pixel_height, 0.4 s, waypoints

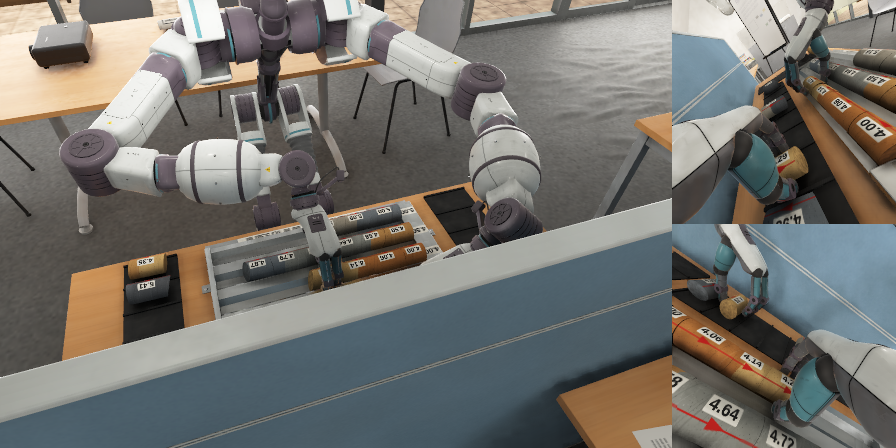R -31 837 674, 2 99 -10, 31 -11 -95, 41, tips 20 28 153, 30 89 155, 6 90 155. L 198 836 594, -11 99 -4, 93 12 35, 47, tips 21 -23 153, 30 -91 155, 6 -91 155. Base. Camera 873, -1 71 71, 100 1 0

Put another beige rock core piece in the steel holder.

R326272036500500500504t500498500i500502500m500502500 L428300034500500500481t501485497i500511498m500505499 B500500500
